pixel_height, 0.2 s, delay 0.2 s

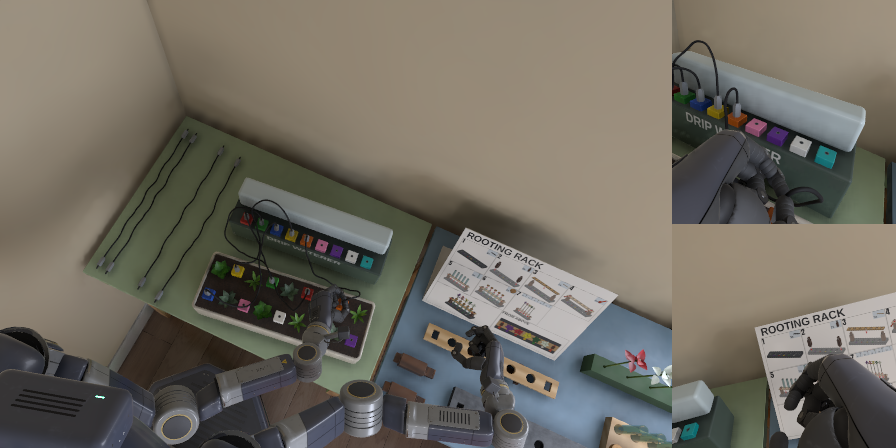R 390 1176 173, -56 63 54, 70 0 72, 12, tips 18 28 107, 17 66 108, 7 44 74, -10 40 66, -21 39 60. L 135 1321 292, 65 68 33, 39 6 -92, 0, tips 18 -39 106, 19 -52 108, 7 -43 66, -10 -40 59, -21 -40 53. Base. Camera 1477, 8 93 36, 100 -8 0

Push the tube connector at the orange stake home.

R460337301t500500500i500500500m500500500r500500499l500500500 L343300137500500500501t504473478i507526476m500499498r499498497l500498498 B500500500
